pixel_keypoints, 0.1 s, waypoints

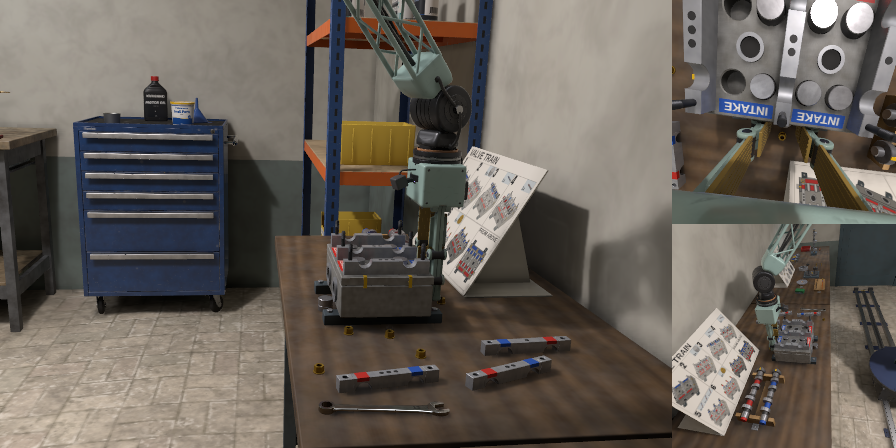R 180 116 1200, -4 97 23, -13 -23 96, 49. Base. Camera 427, 3 -97 -23

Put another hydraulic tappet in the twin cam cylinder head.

R594498500593591513587582488
